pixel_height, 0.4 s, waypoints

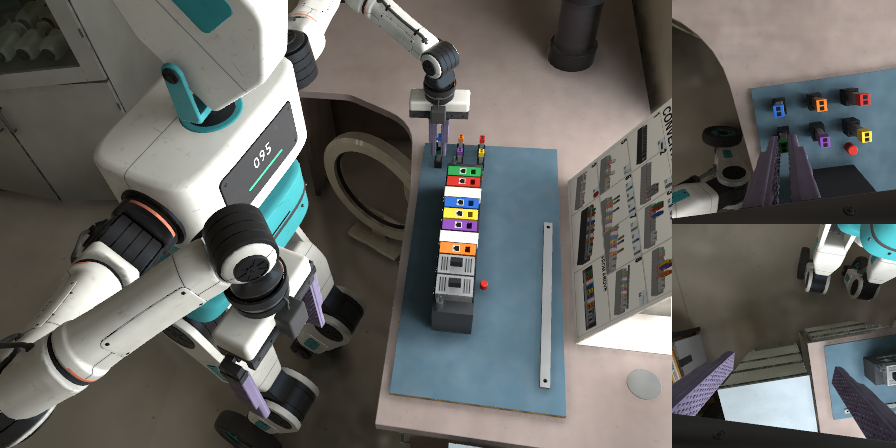R -146 725 352, 0 100 0, 48 0 88, 128. L 122 1072 1047, 0 100 0, 98 0 -17, 11. Base. Camera 1138, -9 78 62, 99 11 0

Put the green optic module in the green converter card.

R287360412 L441126148500500500489 B500500500
